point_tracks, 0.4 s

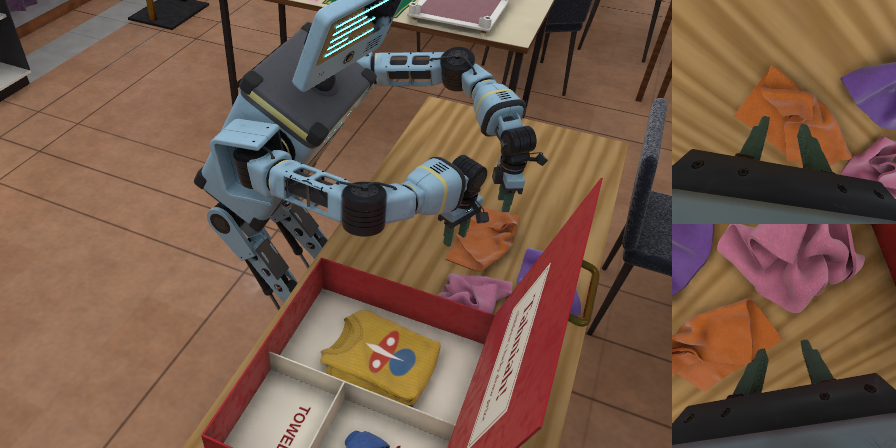R 313 33 1669, -2 75 67, -78 41 -48, 47. L 472 -62 1788, 0 74 67, 2 67 -74, 40. Base. Camera 2056, 0 -74 -67
0: (461.1, 200.5, 1.589)
1: (462.8, 230.4, 1.685)
2: (445.4, 241.0, 1.653)
10: (511.0, 167.0, 1.707)
11: (505.4, 208.1, 1.765)
12: (500.8, 194.1, 1.810)
base: (0.000, 0.000, 0.000)

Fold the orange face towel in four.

0: (462.9, 201.3, 1.598)
1: (466.8, 233.4, 1.688)
2: (444.8, 239.4, 1.668)
10: (507.4, 162.7, 1.722)
11: (505.0, 203.3, 1.782)
12: (494.4, 190.3, 1.824)
